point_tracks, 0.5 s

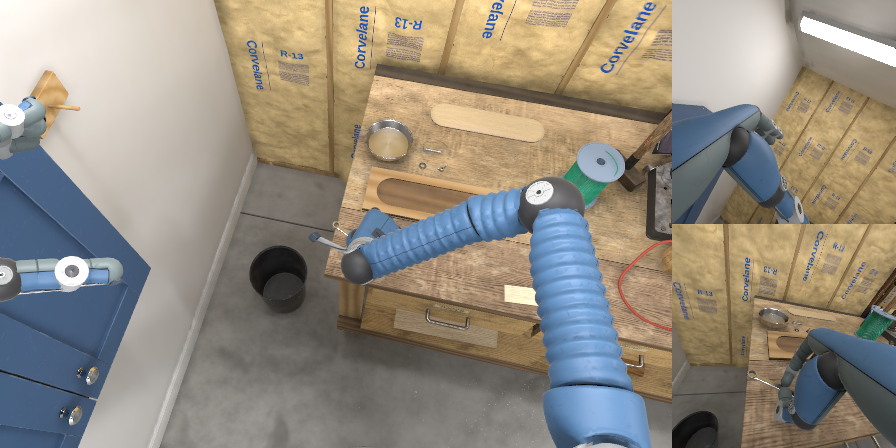R 63 49 1444, -20 27 94, 62 -71 34, 0, tips 30 58 176, 33 87 179, 11 72 101, -18 69 90. L -277 -30 521, 74 -34 59, 50 86 -13, 154, tips 26 17 196, 37 -167 199, 7 -168 200, -22 -169 194. Camera 1558, 0 -43 -90
0: (369.0, 229.1, 1.331)
1: (355.4, 243.0, 1.440)
2: (359.8, 237.8, 1.447)
3: (0.030, 0.058, 0.176)
4: (0.033, 0.087, 0.179)
5: (0.011, 0.072, 0.101)
6: (-0.018, 0.069, 0.090)
10: (-86.2, 234.8, 0.450)
11: (96.4, 268.2, 0.509)
12: (22.8, 121.2, 0.532)
13: (0.026, 0.017, 0.196)
14: (0.037, -0.167, 0.199)
15: (0.007, -0.168, 0.200)
16: (-0.022, -0.169, 0.194)

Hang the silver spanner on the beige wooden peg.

0: (353.6, 219.6, 1.283)
1: (331.5, 229.7, 1.386)
2: (335.4, 224.0, 1.394)
3: (0.030, 0.063, 0.174)
4: (0.034, 0.081, 0.176)
5: (0.011, 0.072, 0.102)
10: (-86.0, 235.0, 0.450)
11: (96.6, 268.4, 0.509)
12: (22.9, 121.3, 0.532)
